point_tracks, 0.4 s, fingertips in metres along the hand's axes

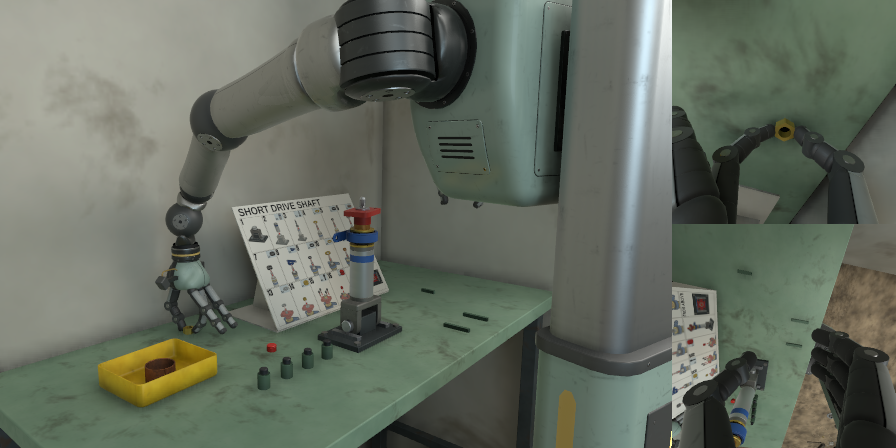R 301 -60 1271, -1 99 16, 90 7 -42, 63, tips 0 -41 144, 23 40 146, 0 40 146, -23 39 147. L -321 221 1161, 0 99 15, -92 -6 39, 19, tips 0 20 145, 23 -103 129, 0 -17 147, -23 -99 132. Base. Camera 423, 0 -99 -16
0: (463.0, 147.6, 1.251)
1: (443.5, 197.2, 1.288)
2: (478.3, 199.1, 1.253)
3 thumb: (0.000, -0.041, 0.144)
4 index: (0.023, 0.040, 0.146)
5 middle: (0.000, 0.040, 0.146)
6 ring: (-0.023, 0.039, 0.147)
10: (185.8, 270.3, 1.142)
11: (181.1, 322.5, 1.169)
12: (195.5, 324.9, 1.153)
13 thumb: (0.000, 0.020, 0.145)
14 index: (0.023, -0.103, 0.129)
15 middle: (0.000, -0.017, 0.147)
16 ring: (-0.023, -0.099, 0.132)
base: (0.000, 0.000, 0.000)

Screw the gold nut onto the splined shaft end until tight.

0: (462.8, 147.6, 1.251)
1: (443.2, 197.2, 1.288)
2: (478.3, 199.1, 1.253)
3 thumb: (0.000, -0.042, 0.145)
6 ring: (-0.023, 0.040, 0.147)
10: (185.7, 271.0, 1.142)
11: (184.4, 323.7, 1.165)
12: (192.3, 325.0, 1.156)
13 thumb: (0.000, 0.005, 0.139)
14 index: (0.023, -0.094, 0.136)
15 middle: (0.000, 0.005, 0.136)
16 ring: (-0.023, -0.092, 0.139)
